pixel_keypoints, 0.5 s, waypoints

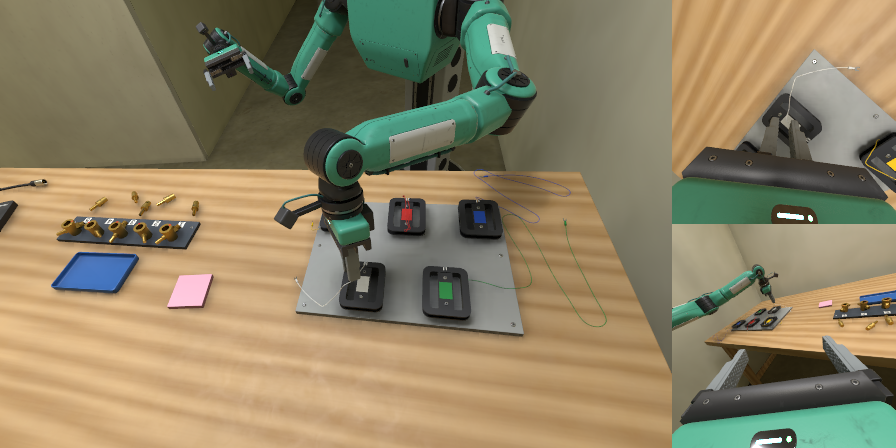R -307 -429 990, 37 76 -54, -90 43 -2, 110. L 27 79 590, 14 83 53, -28 -48 83, 16. Camera 586, -13 -66 -74

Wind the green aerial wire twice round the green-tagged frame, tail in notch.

R387251500 L510469492516548495521567494
